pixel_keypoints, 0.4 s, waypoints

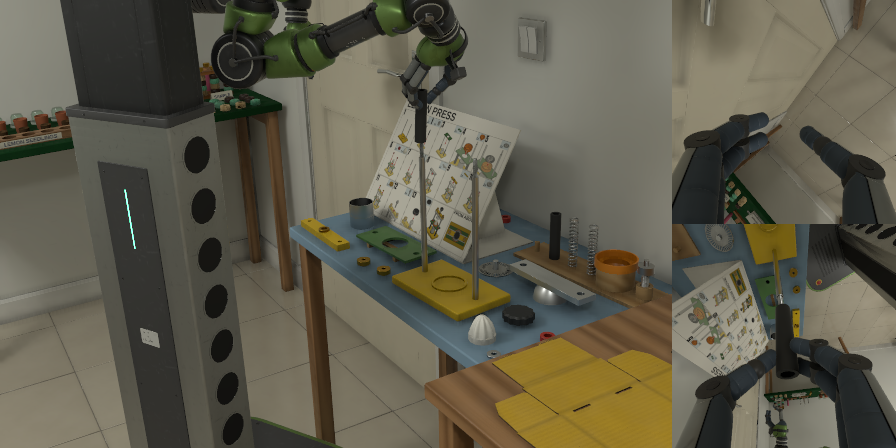R 163 -236 1525, -21 66 72, -89 18 -42, 11, tips 0 -14 145, 12 14 146, -12 14 146. L -59 -425 2224, 32 65 69, -45 74 -50, 32, tips 0 25 146, 12 -24 146, -12 -24 146. Base. Camera 732, -7 -93 -37

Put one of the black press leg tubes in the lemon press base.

R605262509591337507582339510t500514494i500487495m500487495 L462213500472276499483256501t500500500i500500500m500500500 B500500500
